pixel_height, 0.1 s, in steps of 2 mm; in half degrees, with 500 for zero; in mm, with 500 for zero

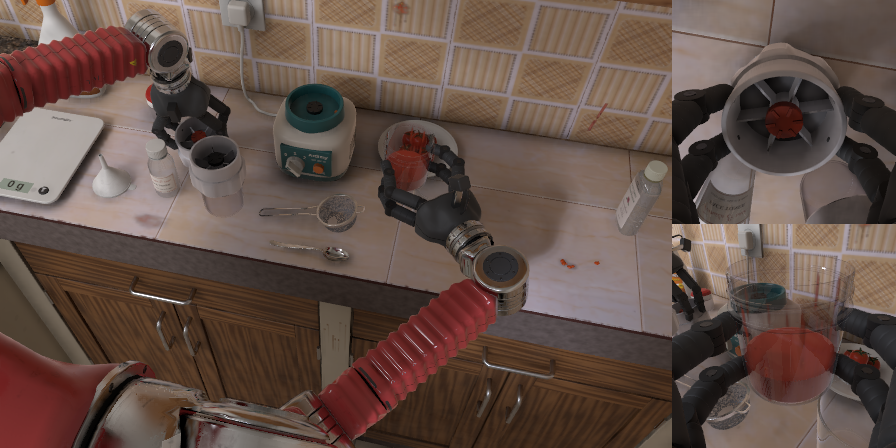R 110 721 667, -45 6 89, 89 0 45, 62, tips 18 -35 146, 18 43 146, -18 41 146, -18 -33 145. L -246 821 838, 8 98 17, 99 -6 -8, 64, tips 19 40 146, 18 -40 146, -18 -40 146, -18 40 146. Camera 1746, 0 79 61, 100 0 0

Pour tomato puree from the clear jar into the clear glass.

R406167513500500500485t500537487i500445476m500444475r500548478 L198137460500500500486t499462489i502554476m502554476r502446477
